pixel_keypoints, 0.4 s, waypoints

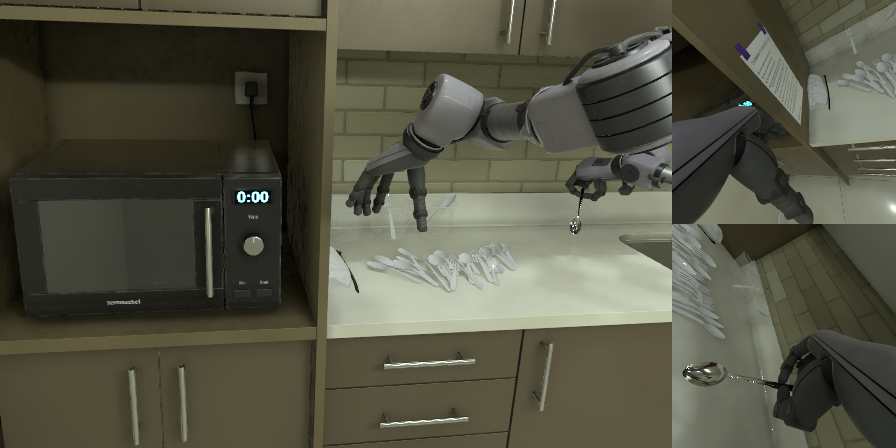R 639 -74 1659, 0 61 79, -79 -48 37, 0, tips 15 34 109, 21 51 110, 5 44 67, -12 42 59, -27 39 54. L 99 -14 1054, -4 95 30, 64 25 -72, 96, tips 15 12 123, 26 -105 124, 5 -106 125, -16 -106 122, -40 -102 103. Base. Camera 574, 4 -95 -30

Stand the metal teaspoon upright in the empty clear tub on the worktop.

R758399474743432487736429484t501505498i500496498r500499499l500500500 L563380500 B500500500
